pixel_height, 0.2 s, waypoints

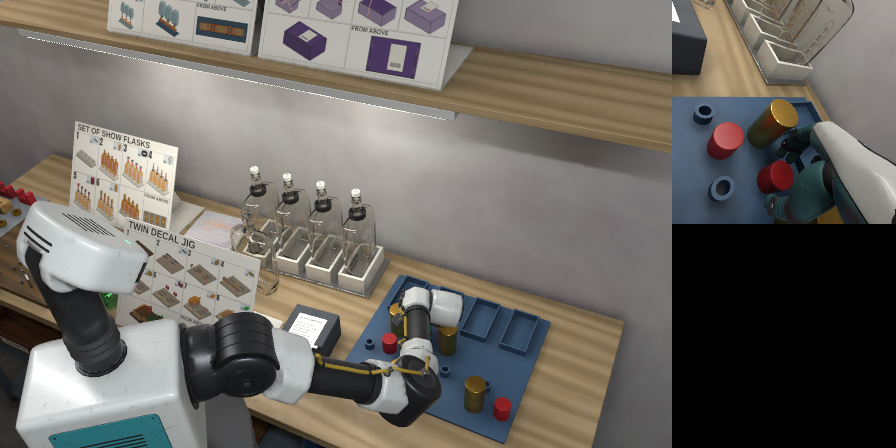R 113 1280 1072, 0 100 0, -21 0 98, 47, tips 15 16 124, 24 78 126, 7 78 125, -10 40 66, -21 39 60. Base. Camera 1328, -5 65 76, 100 8 0

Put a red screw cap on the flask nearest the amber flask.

R422332047500500500490t500505500i500494500m500495500r500500500l500500499 B500500500
